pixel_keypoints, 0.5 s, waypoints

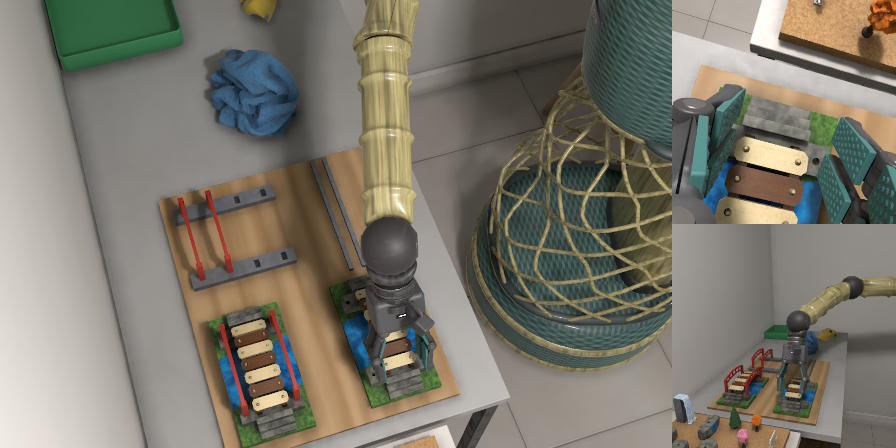R 105 219 1486, 11 81 58, -96 25 -16, 65. Camera 2299, 2 -48 -88

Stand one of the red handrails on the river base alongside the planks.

R460490523484576516458587520
